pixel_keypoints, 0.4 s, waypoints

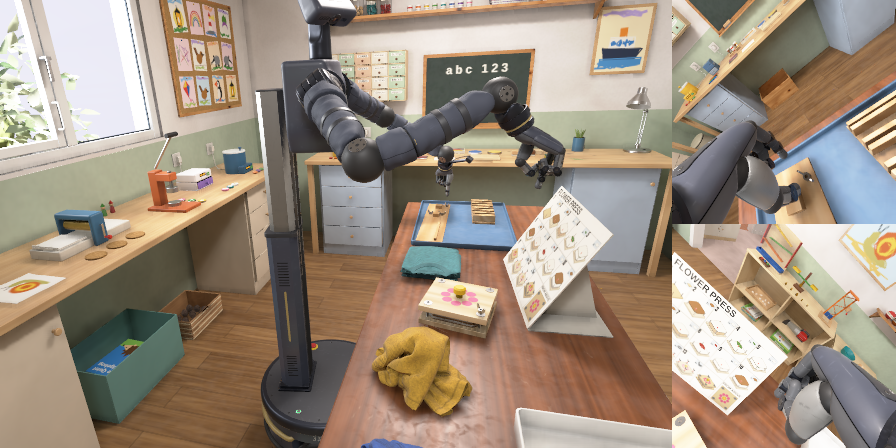R 453 -90 944, 5 94 33, 100 -1 -10, 0, tips 21 44 80, 17 48 125, 6 43 74, -10 40 66, -22 39 60. L 520 -151 1964, 5 94 34, -25 34 -91, 22, tips 15 -21 125, 16 -73 125, 7 -44 75, -10 -40 66, -21 -39 60. Base. Camera 629, -5 -94 -34

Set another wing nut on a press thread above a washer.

R706357500695439500704438500t500500500i500500500m500500500r500499501l500500500 L611420503613459500607455507t500502500i500498500m500500500r500500500l500500500 B500500500
